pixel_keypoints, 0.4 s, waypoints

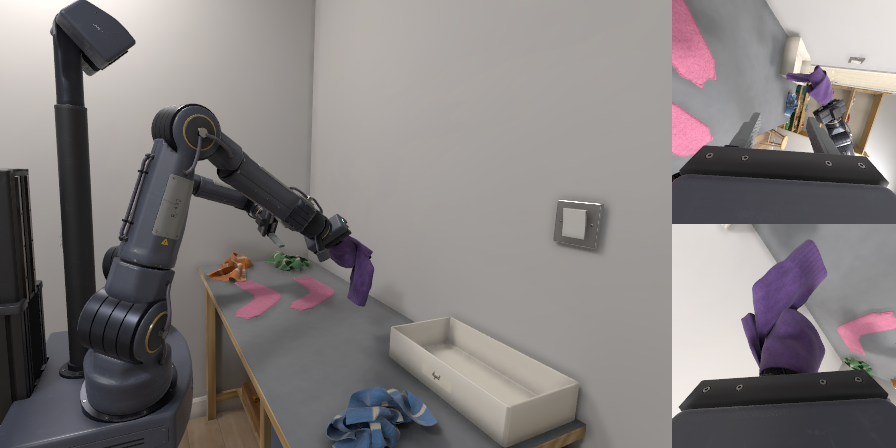R 29 68 1063, 53 42 74, -80 54 27, 4. L -175 36 1281, 58 53 -61, 32 -84 -44, 66. Base. Camera 1231, 4 -99 -14

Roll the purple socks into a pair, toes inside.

R478503511504523517501528512 L430487500450498500443530500 B500500500
